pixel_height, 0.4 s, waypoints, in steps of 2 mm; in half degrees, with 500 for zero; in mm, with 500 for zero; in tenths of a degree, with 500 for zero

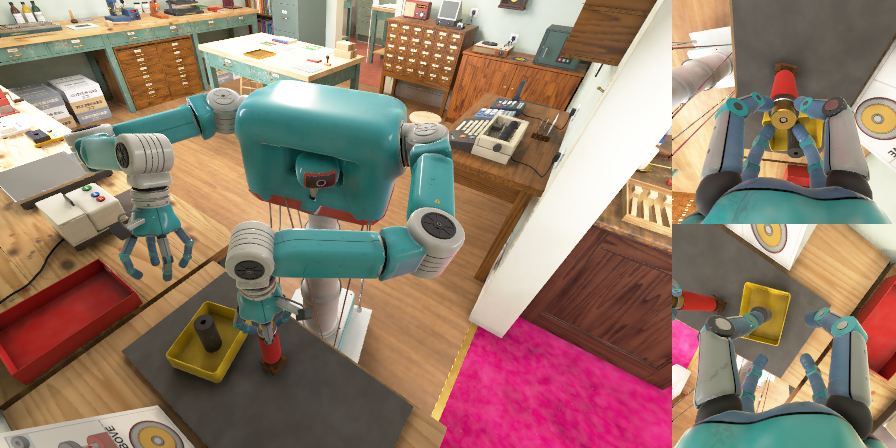R -315 476 389, -2 92 -39, -67 28 69, 62, tips 0 -38 123, 37 0 123, 0 38 124, -38 0 123. L -111 554 318, -1 100 2, 34 3 -94, 35, tips 0 24 123, 24 0 123, 0 -24 123, -24 0 123. Base. Camera 1595, 3 67 74, 100 -5 0

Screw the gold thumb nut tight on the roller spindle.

R160266560500500500501t500500500i500500501m500500500r500500500 L265324520500501500475t500491500i492500500m500508500r507500500 B500500500
